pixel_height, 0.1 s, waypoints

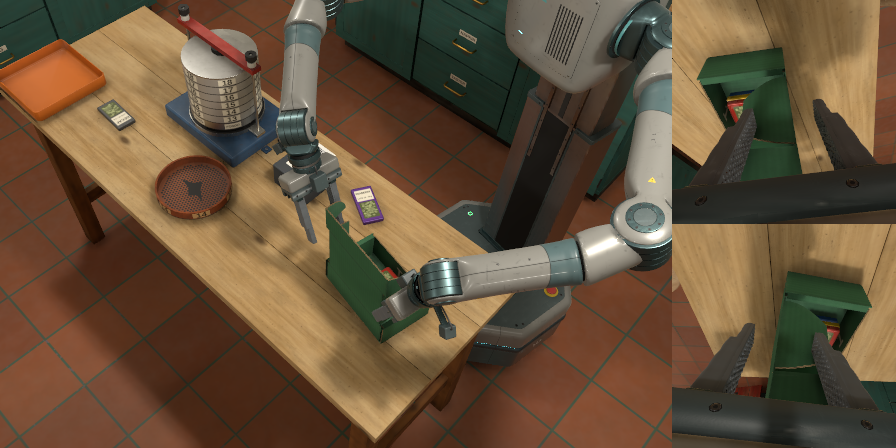R 5 1234 899, 24 91 -33, 80 0 60, 66. L 147 1232 701, -24 91 33, -81 0 -58, 66. Base. Camera 1420, 2 80 59, 100 -2 0

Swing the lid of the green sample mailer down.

R333237187500501500496 L383294189500499500496 B500501500
